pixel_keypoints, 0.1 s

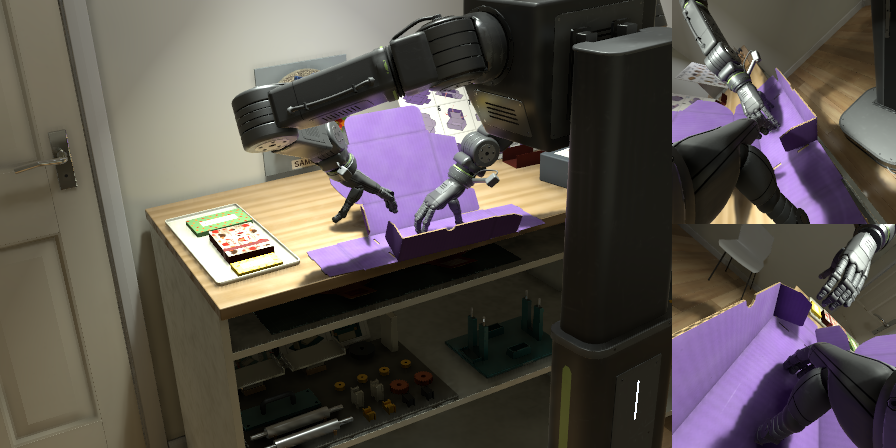R 237 16 1795, 4 92 40, -95 16 -26, 76, tips 12 -5 104, 17 84 105, 3 84 105, -11 84 102, -24 83 88. L 61 -9 1671, -3 93 36, -88 15 -46, 81, tips 13 31 89, 18 -110 89, 3 -111 90, -10 -111 87, -26 -105 70. Base. Camera 1597, -7 -92 -40

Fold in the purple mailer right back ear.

R604440502623508501586519503t500501501i500500500m500495502r500500500l500500500 L530409500507496500548486500t500500500i500500500m500500500r500500501l500500501 B500500500
